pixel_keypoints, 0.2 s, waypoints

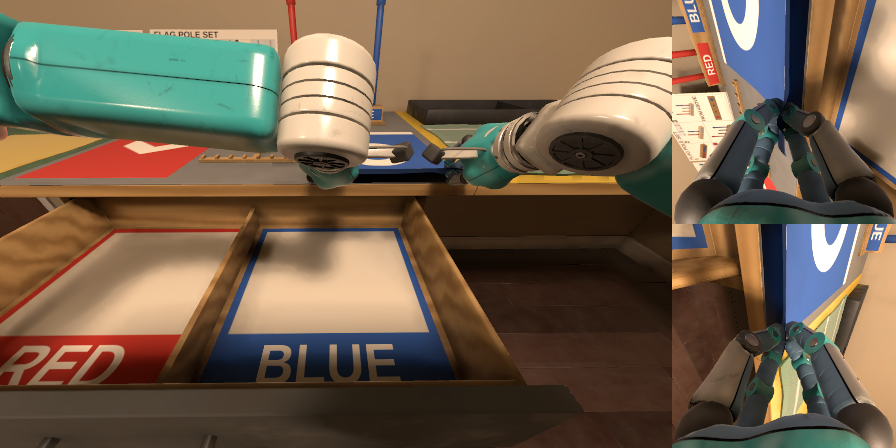R 205 -93 382, -1 -5 100, 69 -72 -3, 4, tips 0 -8 125, 9 0 127, 0 10 125, -7 0 128. L -7 -93 379, 0 -5 100, 70 71 4, 0, tips 0 4 125, 8 0 127, 0 -8 127, -7 0 128. Base. Head 0 36. Camera 1002, 0 -81 -59

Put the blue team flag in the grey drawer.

R689344417621399443629387445t500517491i474500487m500481488r525500486 L493343419499398445491385446t500463466i449500447m500543447r554500444 B500500500 E498500
